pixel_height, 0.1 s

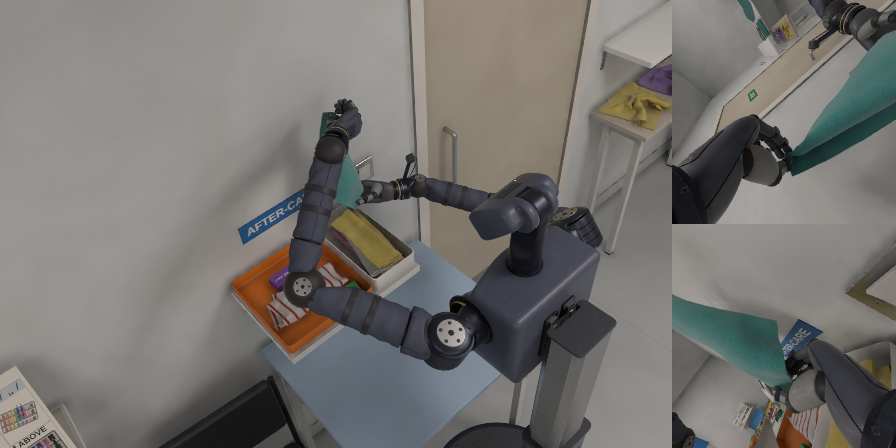R -103 1242 1310, -53 -24 -81, -84 1 54, 14, tips 15 33 124, 21 62 125, 4 62 125, -13 61 121, -27 63 110. L -127 948 1319, -46 10 88, -88 -21 -43, 2, tips 15 -42 121, 21 -58 124, 4 -60 125, -13 -56 122, -28 -58 109. Base. Camera 1763, -9 71 70, 99 13 0

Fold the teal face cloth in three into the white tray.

R354199521500500500499t500499500i500501500m500500500r500499500l500500500 L333116815500500500498t501498499i500502499m500501500r500500500l500500500 B500500500
